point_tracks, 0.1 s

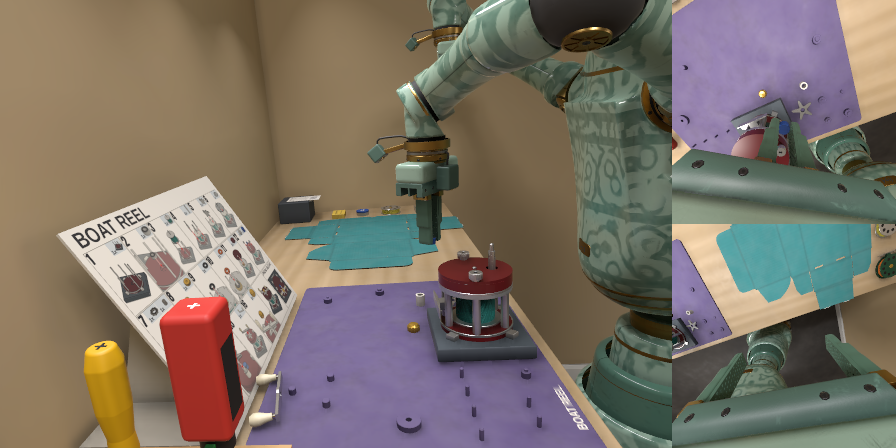R 274 -306 1070, 10 97 24, 19 -25 95, 110. L 151 17 716, 8 96 25, 67 -24 70, 15. Base. Camera 358, -10 -97 -24
0: (446.6, 43.3, 1.042)
1: (449.9, 95.7, 1.008)
2: (447.2, 96.7, 1.132)
10: (426.5, 159.2, 0.686)
11: (434.4, 230.9, 0.728)
12: (423.2, 236.4, 0.704)
base: (0.000, 0.000, 0.000)

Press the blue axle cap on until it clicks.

0: (446.7, 43.3, 1.041)
1: (449.9, 95.7, 1.008)
2: (447.3, 96.6, 1.132)
10: (453.7, 146.2, 0.634)
11: (457.7, 224.8, 0.674)
12: (454.3, 229.7, 0.650)
